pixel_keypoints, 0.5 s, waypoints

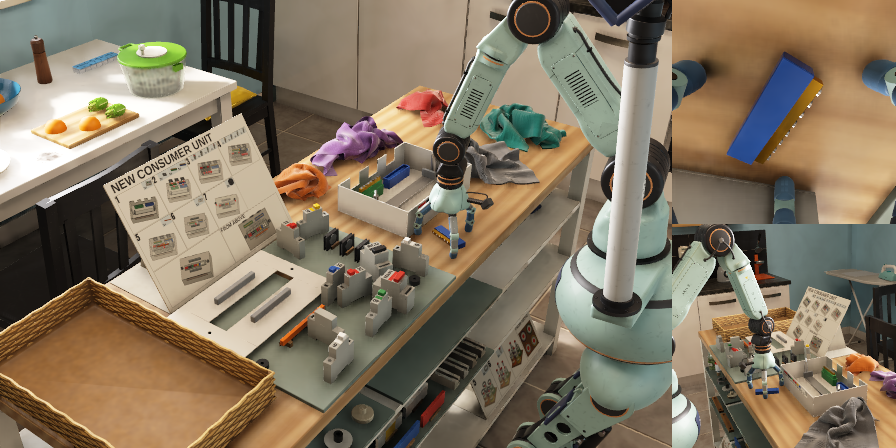R 266 31 1904, 5 83 56, -82 35 -45, 119, tips 0 -64 146, 56 32 147, -64 37 146. Base. Camera 1074, 0 -84 -54

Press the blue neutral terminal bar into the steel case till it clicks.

R608446496633509480578511512i499499500m498497498 B500500500
